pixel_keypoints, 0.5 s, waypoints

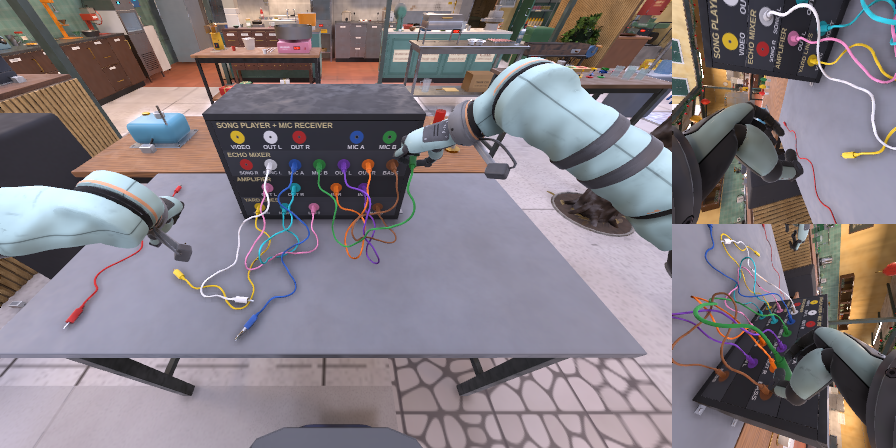R 155 -124 461, 6 22 97, -98 -17 10, 2, tips 15 28 90, 15 48 92, 5 38 53. L -333 14 440, -53 55 65, -3 75 -66, 14, tips 15 -21 90, 15 -58 91, 5 -36 62. Base. Head 0 35. Camera 521, 0 -70 -71

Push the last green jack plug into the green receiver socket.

R577335614560391590553390584t502518489i504482488m500500500 L333451500325521496336498505t500501500i500500500m500500500 B500500500 E499500
